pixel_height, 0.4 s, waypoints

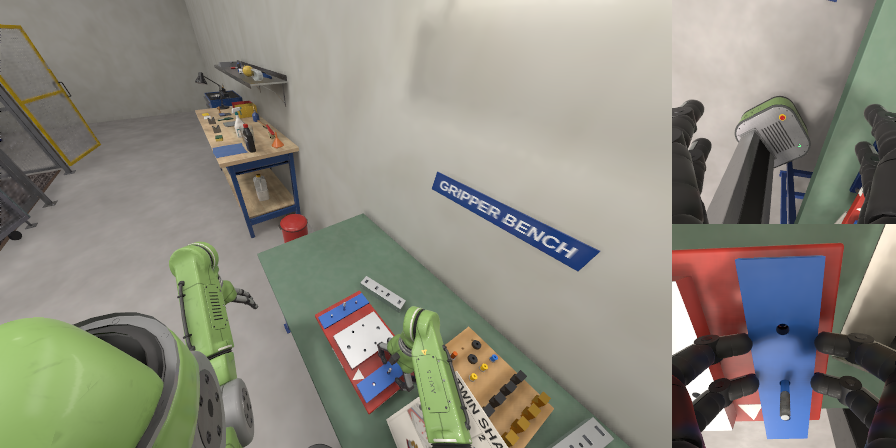R 181 787 244, -11 99 -6, 50 1 -86, 45, tips 18 -31 133, 18 30 132, -18 29 131, -18 -29 132. L -321 644 337, 0 100 0, 76 0 66, 126, tips 18 74 147, 18 -74 147, -18 -74 147, -18 74 147. Base. Camera 889, 0 64 77, 100 0 0

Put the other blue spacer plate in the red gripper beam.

R393369090500500500485t500506498i500491498m500493498r500507498 L228316245 B500500500
